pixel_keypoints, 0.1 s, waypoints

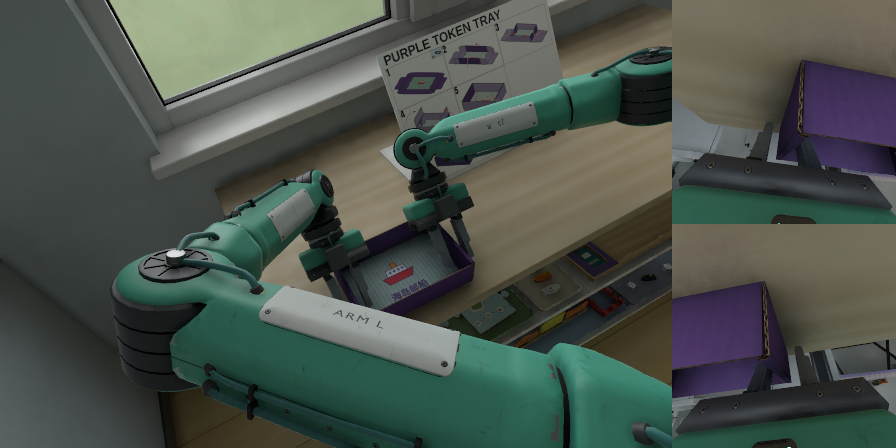R 220 58 737, 39 92 7, 90 -40 16, 31. L 34 141 707, 40 91 8, 90 -41 15, 32. Base. Camera 633, -18 -67 -72

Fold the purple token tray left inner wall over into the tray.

R595437472600546465641516473 L487511472539592470493625462 B500500500
